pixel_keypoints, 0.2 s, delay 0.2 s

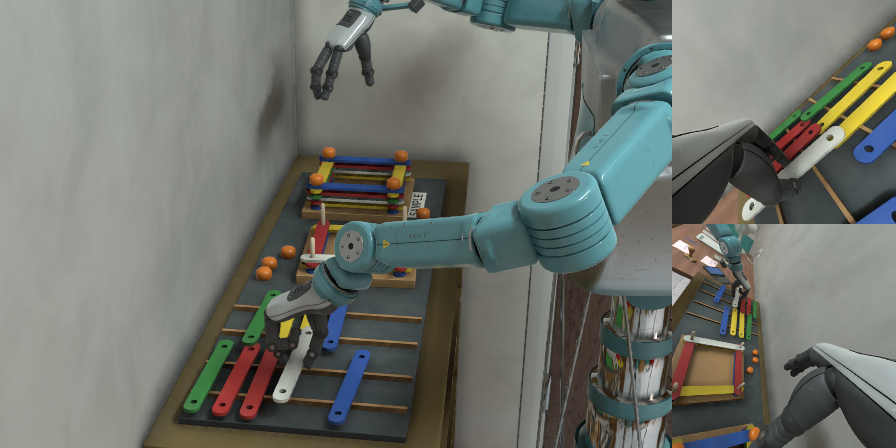R 19 -249 1905, 0 91 41, -73 28 -62, 96, tips 15 -12 123, 21 106 124, 4 106 125. L -57 190 1487, 0 90 45, 98 8 -17, 8, tips 15 -30 124, 15 -62 125, 7 -44 69. Base. Camera 834, -1 -91 -41

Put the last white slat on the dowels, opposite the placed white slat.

R510196500 L471527551479636548468632550t501485496i502513496m500500496 B500500500
